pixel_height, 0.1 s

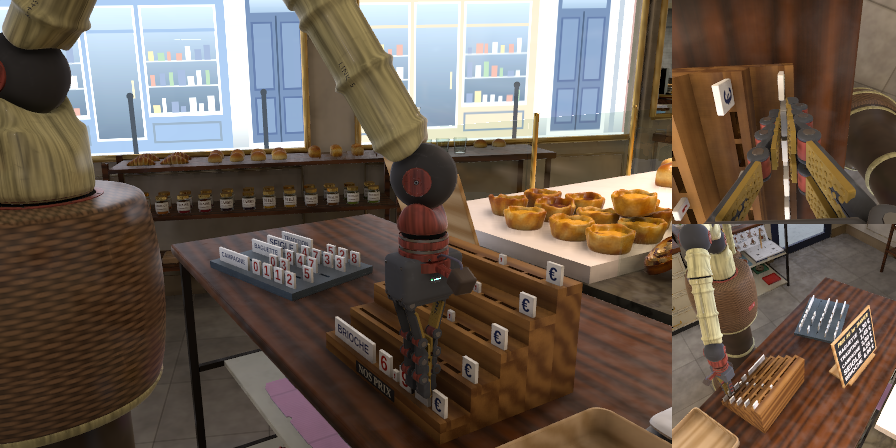R 109 405 714, 1 100 0, -88 1 -47, 5. Base. Camera 473, -1 25 97, 100 2 0

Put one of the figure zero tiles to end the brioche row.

R422379063500500500495 B500500500
